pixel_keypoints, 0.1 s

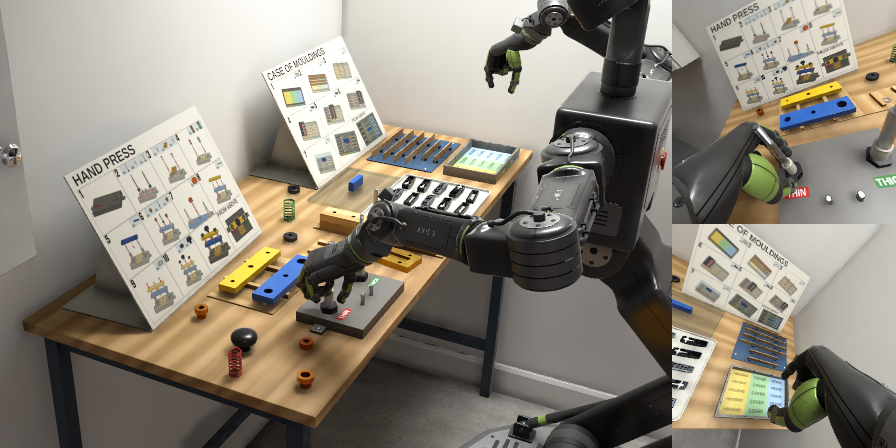R 396 -332 2089, -3 91 42, -69 -32 65, 27, tips 15 18 125, 15 75 126, 7 44 74, -10 40 66, -21 39 60. L -13 124 1529, 0 76 65, 98 13 -14, 27, tips 15 -25 125, 24 -68 125, 6 -67 125, -10 -40 64, -21 -39 58. Base. Camera 828, 2 -90 -43

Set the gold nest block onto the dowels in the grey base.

R668217500672296499654289501t501500500i500500500m499500499r500500499l501500499 L492522497503600498480596497t500501500i500500500m500500500r500500502l500500502 B500500500
